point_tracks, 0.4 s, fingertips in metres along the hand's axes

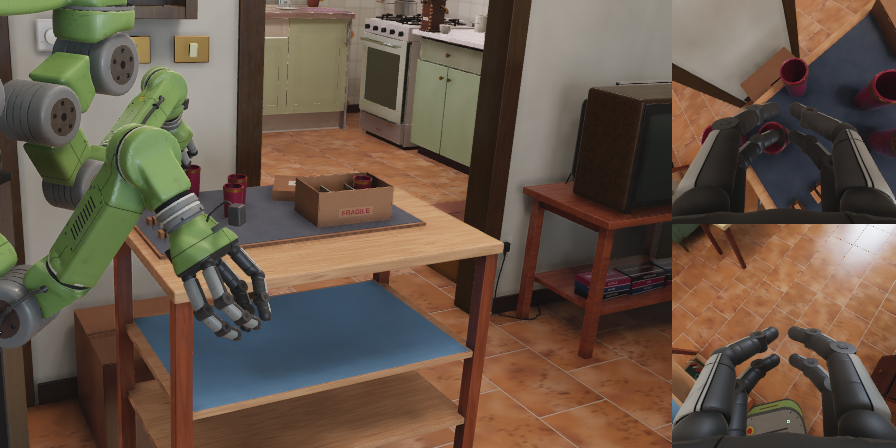R -114 126 1067, 53 85 3, -42 30 -86, 10, tips 18 -13 147, 18 13 146, -18 13 146, -18 -13 146. L -370 -139 1876, -9 54 84, 94 32 -11, 10, tips 18 13 147, 18 -13 147, -18 -13 147, -18 13 147. Base. Camera 618, 6 -94 -33
0: (197.4, 241.5, 1.063)
1: (252.8, 315.1, 1.080)
2: (241.1, 324.2, 1.055)
3 thumb: (0.018, -0.013, 0.147)
4 index: (0.018, 0.013, 0.146)
5 middle: (-0.018, 0.013, 0.146)
6 ring: (-0.018, -0.013, 0.146)
10: (168.4, 128.4, 1.775)
11: (178.8, 163.9, 1.874)
12: (166.8, 159.9, 1.877)
13 thumb: (0.018, 0.013, 0.147)
14 index: (0.018, -0.013, 0.147)
15 middle: (-0.018, -0.013, 0.147)
16 ring: (-0.018, 0.013, 0.147)
base: (0.000, 0.000, 0.000)

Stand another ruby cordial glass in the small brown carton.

0: (197.5, 241.5, 1.063)
1: (252.9, 315.1, 1.080)
2: (241.0, 324.3, 1.054)
3 thumb: (0.018, -0.013, 0.146)
4 index: (0.018, 0.013, 0.147)
5 middle: (-0.018, 0.013, 0.147)
6 ring: (-0.018, -0.013, 0.147)
10: (168.6, 136.8, 1.780)
11: (178.7, 171.8, 1.879)
12: (166.5, 167.7, 1.882)
